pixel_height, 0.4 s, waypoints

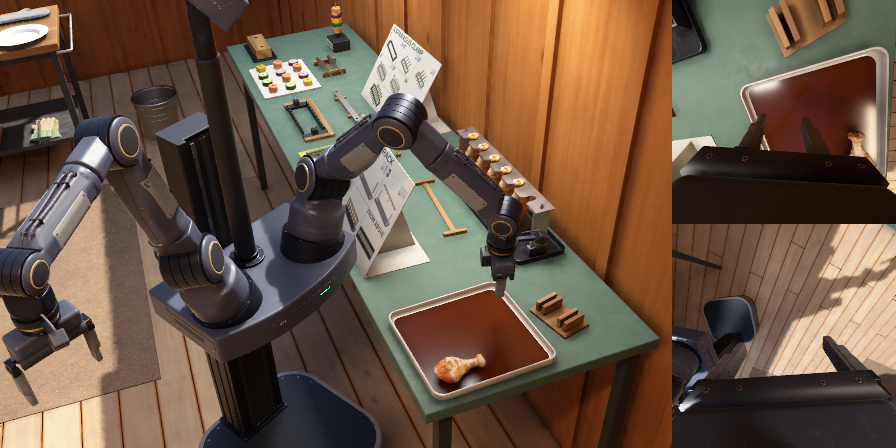R -519 850 781, 0 100 0, -68 0 -73, 110. L 296 1126 1250, 2 99 15, -3 16 -99, 50. Base. Camera 1247, -5 59 80, 100 8 0

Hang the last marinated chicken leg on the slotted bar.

R063374397500500500500 L484341081507460502500
